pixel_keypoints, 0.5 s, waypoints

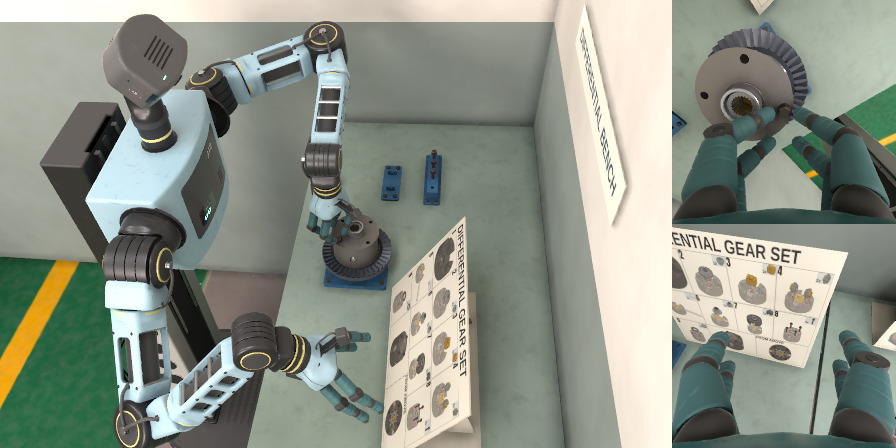R 46 255 1057, 76 36 54, 12 74 -66, 112, tips 18 -66 131, 19 65 131, -19 65 132, -19 -66 131. L -7 16 1428, 8 66 75, -70 57 -43, 18, tips 18 17 131, 19 -17 131, -19 -17 131, -19 17 131. Base. Camera 1223, -8 -66 -75

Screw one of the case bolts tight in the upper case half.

R470698500520676498532776501t500500500i500500500m500500500r500500500 L489466489499528487490513492i500499500m500501500r500500500 B500500500
